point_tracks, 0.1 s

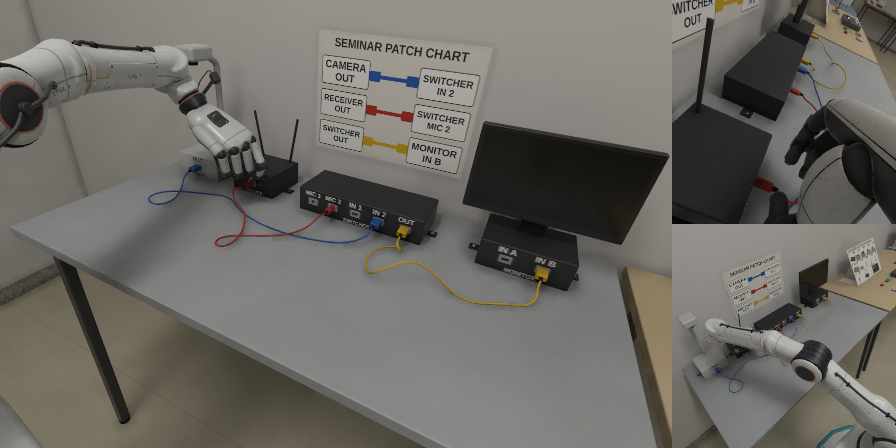R -239 -121 965, 4 74 67, 85 32 -41, 22, tips 23 36 155, 24 97 156, 9 62 105, -14 57 94, -30 56 85. Base. Camera 467, 6 -86 -51
0: (231.7, 133.7, 0.884)
1: (235.9, 173.5, 0.974)
2: (248.3, 178.0, 0.956)
3: (0.023, 0.036, 0.155)
4: (0.024, 0.097, 0.156)
5: (0.009, 0.062, 0.105)
6: (-0.014, 0.057, 0.094)
7: (-0.030, 0.056, 0.085)
base: (0.000, 0.000, 0.000)

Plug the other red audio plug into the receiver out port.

0: (218.3, 128.9, 0.841)
1: (223.9, 171.2, 0.930)
2: (236.8, 175.8, 0.913)
5: (0.008, 0.062, 0.105)
6: (-0.014, 0.057, 0.093)
